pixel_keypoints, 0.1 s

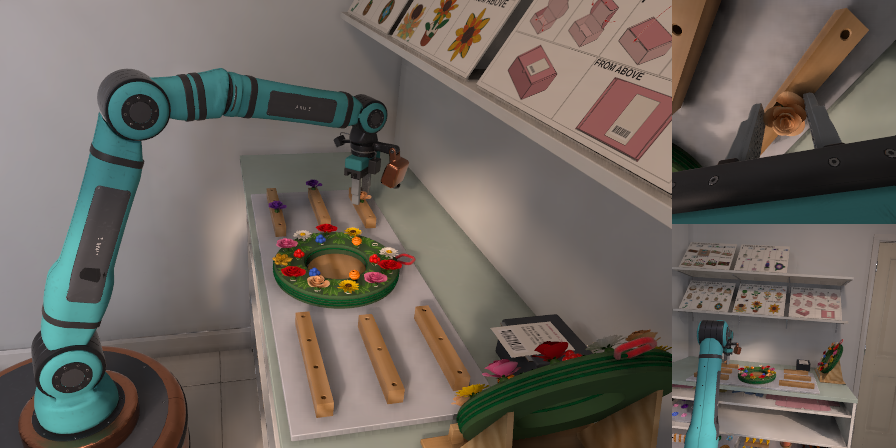R 65 -73 1457, -4 89 46, 51 -38 78, 41. Base. Camera 1499, 4 -89 -46

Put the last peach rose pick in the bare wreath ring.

R526392498519460501528450497 B500500500
